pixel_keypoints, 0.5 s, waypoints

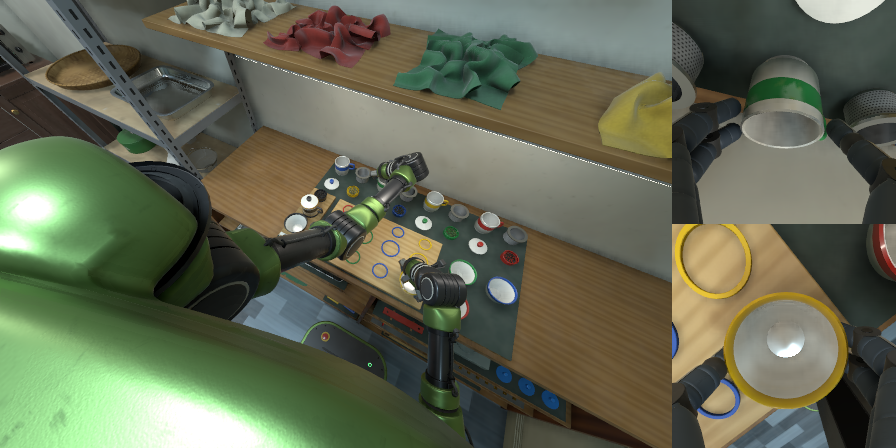R 247 190 732, 17 44 88, 41 78 -47, 72, tips 0 -44 145, 12 45 147, -12 44 147. L 212 -190 949, 13 3 99, -97 -22 13, 71, tips 0 45 146, 12 -43 147, -12 -43 147. Base. Camera 1630, 0 -51 -86

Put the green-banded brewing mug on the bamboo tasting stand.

R579571501567570496581601506t500510500i500491500m500491500 L551423506539431504557436506t500496500i500504500m500504500 B500500500
